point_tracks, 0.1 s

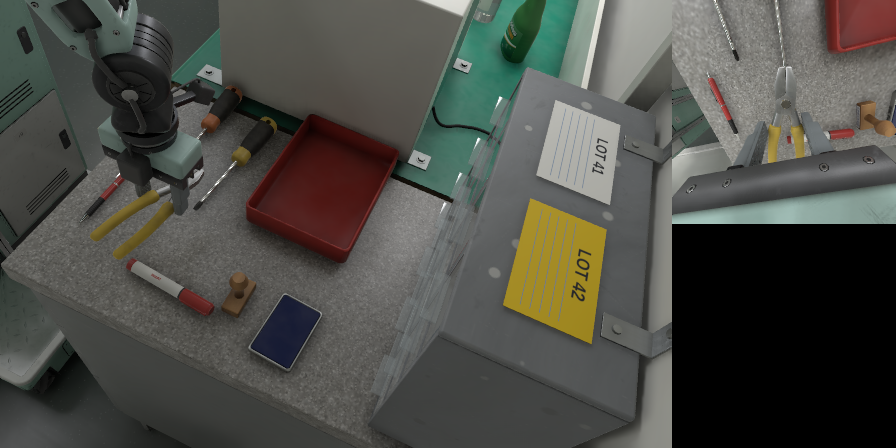R -235 -37 711, -15 56 82, 91 41 -11, 48. Camera 676, 14 -56 -82
0: (148.5, 133.5, 0.613)
1: (139.4, 185.4, 0.715)
2: (182.9, 205.4, 0.707)

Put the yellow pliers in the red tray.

0: (201.1, 130.1, 0.629)
1: (189.4, 181.8, 0.732)
2: (224.3, 200.9, 0.722)
